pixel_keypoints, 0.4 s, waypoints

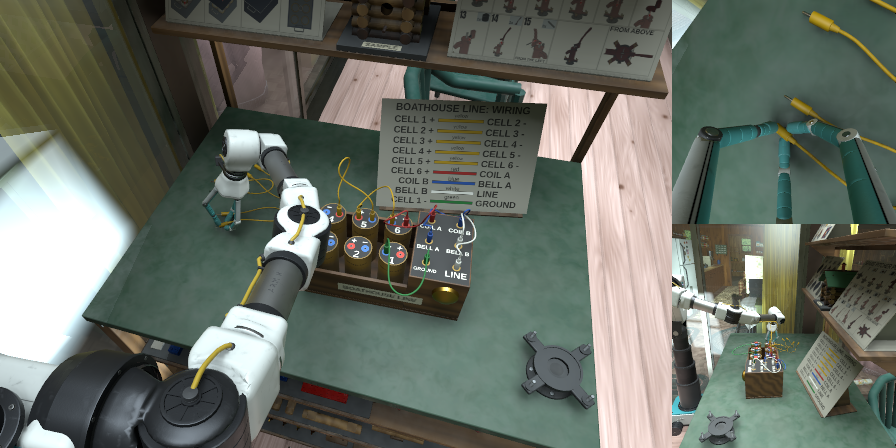R -312 -3 1260, -30 61 73, 95 13 28, 13, tips 0 -15 200, 10 5 200, -10 6 201. Base. Camera 992, -3 -62 -78

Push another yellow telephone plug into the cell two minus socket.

R370452476381492491388489484t500508497i488494495m512492494 B500500500
